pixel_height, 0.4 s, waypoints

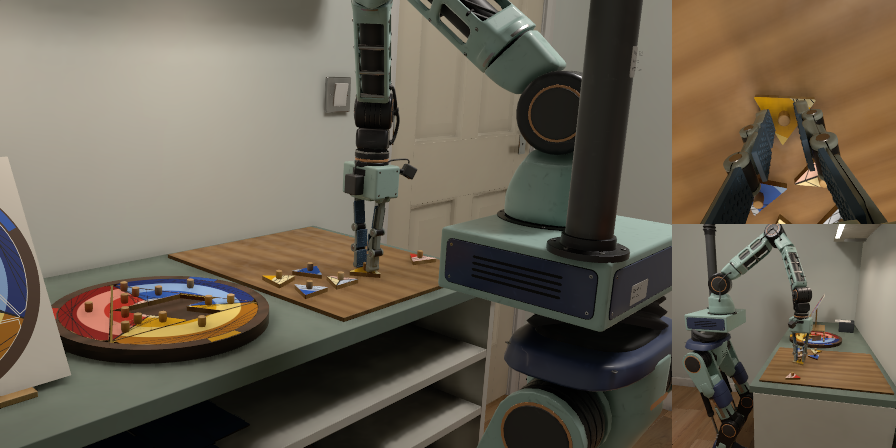R 72 370 1344, -1 100 0, 63 0 -78, 24. Base. Camera 410, 1 22 98, 100 -4 0

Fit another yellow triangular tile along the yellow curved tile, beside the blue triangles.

R365257040500500500481 B500500500
